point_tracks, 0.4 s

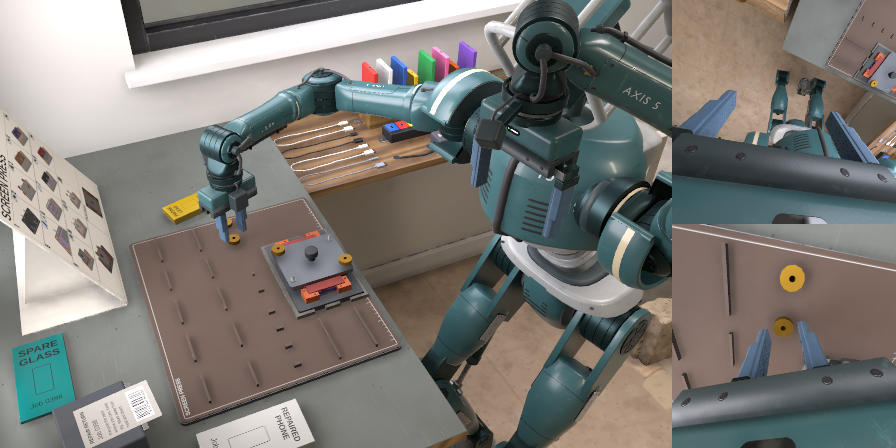R -212 12 1393, 1 77 64, 70 -46 55, 34. L 215 -29 815, 2 77 64, -56 -52 65, 110. Base. Camera 936, -2 -77 -64
0: (225.2, 181.8, 1.316)
1: (221.7, 235.2, 1.378)
2: (242.3, 222.8, 1.407)
10: (530.2, 112.1, 0.739)
11: (476.3, 173.6, 0.857)
12: (554.8, 227.5, 0.773)
base: (0.000, 0.000, 0.000)

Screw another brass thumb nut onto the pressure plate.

0: (225.9, 189.6, 1.329)
1: (222.4, 242.2, 1.390)
2: (242.8, 229.8, 1.420)
10: (530.1, 112.1, 0.739)
11: (476.3, 173.6, 0.858)
12: (554.8, 227.5, 0.773)
